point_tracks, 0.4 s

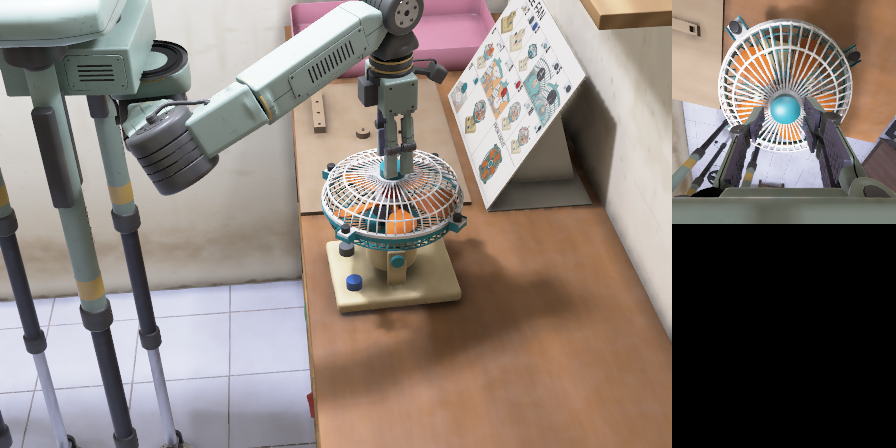R 84 -106 1568, 3 80 59, 32 55 -77, 50. Base. Camera 1084, -3 -81 -59
0: (390.1, 83.9, 1.497)
1: (381.9, 142.3, 1.595)
2: (398.6, 165.4, 1.541)
base: (0.000, 0.000, 0.000)

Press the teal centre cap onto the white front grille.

0: (351.6, 41.0, 1.480)
1: (343.0, 98.8, 1.588)
2: (364.2, 128.6, 1.514)
